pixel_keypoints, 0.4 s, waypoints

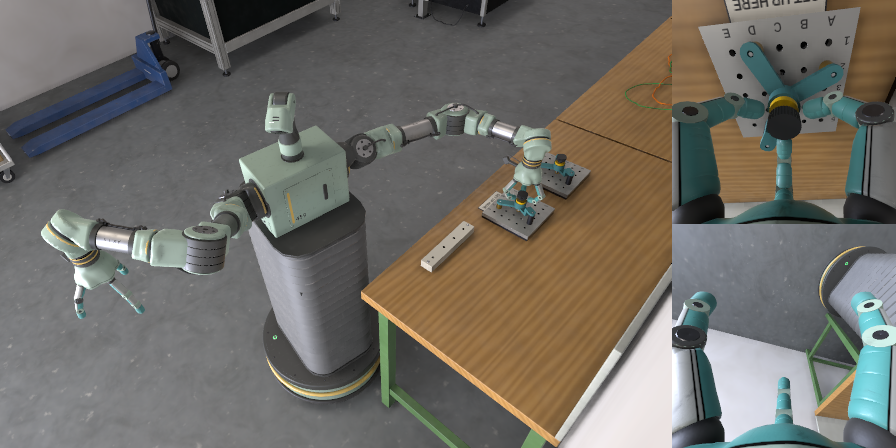R -540 178 1163, 8 69 72, 84 -44 32, 142, tips 0 -82 147, 71 41 147, -71 41 147. L 645 -93 1649, 8 69 72, 36 -69 62, 44, tips 0 30 133, 26 -15 132, -26 -14 132. Base. Camera 1264, -8 -69 -72

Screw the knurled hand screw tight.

L691419500673452500693466500t500500500i499500499m500500499 B500500500
